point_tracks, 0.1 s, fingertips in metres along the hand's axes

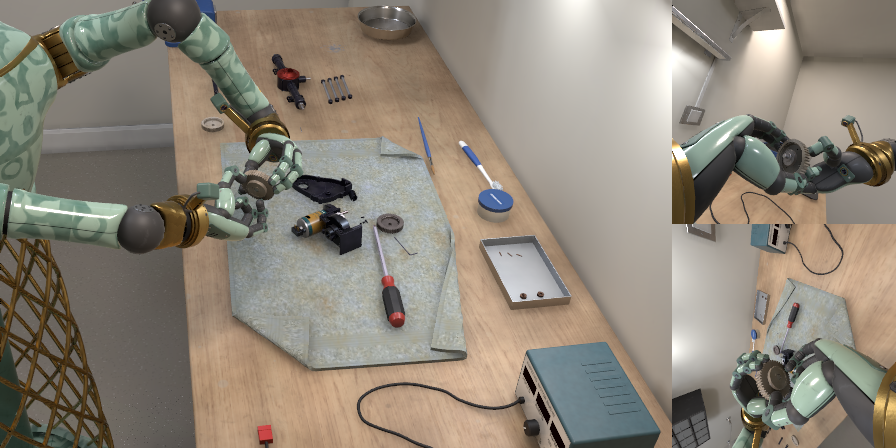R -111 -50 1119, 34 -70 63, 46 71 54, 21, tips 13 16 90, 14 63 91, 5 37 62. L -101 -52 1121, -33 72 -61, -82 9 56, 42, tips 13 -12 104, 20 -67 105, 5 -66 105. Camera 912, 5 -79 -61
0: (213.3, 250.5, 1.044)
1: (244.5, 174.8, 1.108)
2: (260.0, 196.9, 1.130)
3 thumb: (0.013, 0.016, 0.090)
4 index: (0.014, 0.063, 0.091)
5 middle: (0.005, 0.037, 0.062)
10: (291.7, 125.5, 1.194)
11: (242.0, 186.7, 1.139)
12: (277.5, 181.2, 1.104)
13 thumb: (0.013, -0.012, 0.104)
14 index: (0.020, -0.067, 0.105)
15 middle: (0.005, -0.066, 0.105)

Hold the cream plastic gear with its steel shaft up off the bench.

0: (216.3, 251.5, 1.043)
1: (247.4, 175.6, 1.108)
2: (262.9, 197.8, 1.129)
3 thumb: (0.014, 0.016, 0.090)
4 index: (0.013, 0.063, 0.091)
10: (291.8, 125.5, 1.194)
11: (246.2, 186.0, 1.135)
12: (273.2, 181.8, 1.108)
13 thumb: (0.014, -0.032, 0.100)
14 index: (0.019, -0.057, 0.104)
15 middle: (0.005, -0.055, 0.102)
